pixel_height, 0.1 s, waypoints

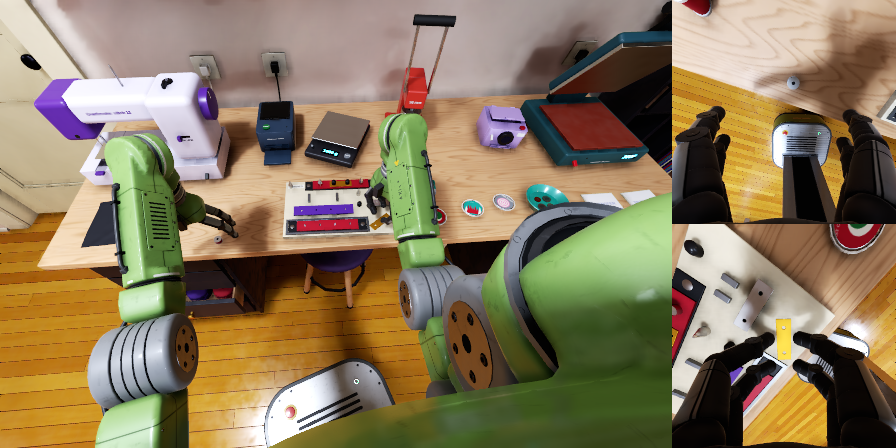R 130 612 443, 0 100 0, 64 0 -77, 20, tips 18 -18 146, 18 18 146, -18 18 146, -18 -18 146. L -323 579 341, 0 100 0, 93 0 37, 126, tips 18 74 147, 18 -74 147, -18 -74 147, -18 74 147. Camera 674, 0 84 55, 100 0 0

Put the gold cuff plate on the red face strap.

R383211058500500500501t500500500i500500500m500500500r500500500 L201237094
